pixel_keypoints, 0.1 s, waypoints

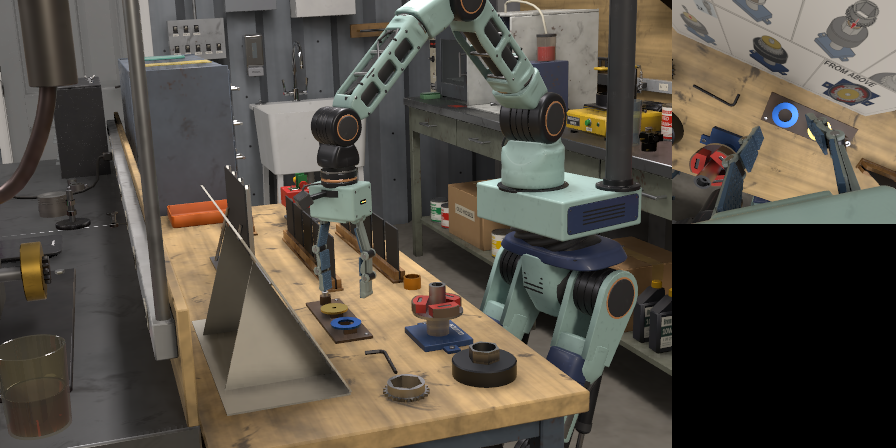R 16 105 1561, 6 97 24, -81 -9 58, 76. Base. Camera 1419, -5 -97 -24

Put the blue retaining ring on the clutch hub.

R504509503528612502488599505 B500500500
